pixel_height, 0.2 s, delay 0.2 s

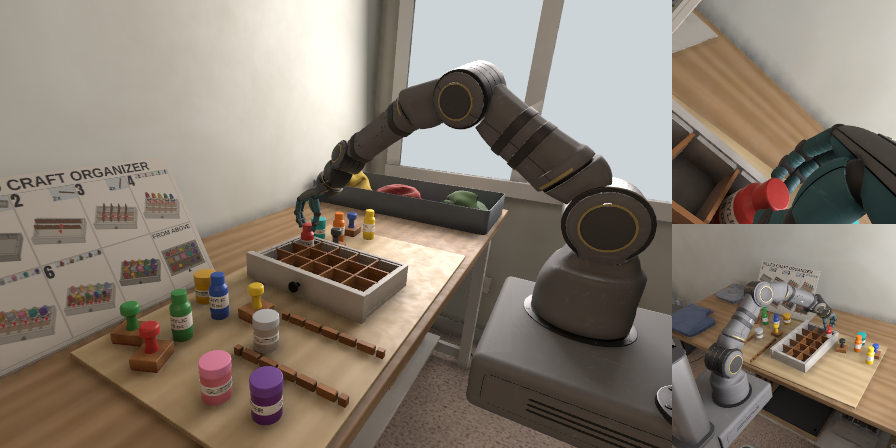R -58 317 918, -3 100 2, -74 -4 67, 26, tips 13 21 104, 18 60 105, 4 59 105. Base. Camera 421, 1 32 95, 100 -4 0

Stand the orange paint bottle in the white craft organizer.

R323206133499517498510t500493500i500504500m500504501 B500500500
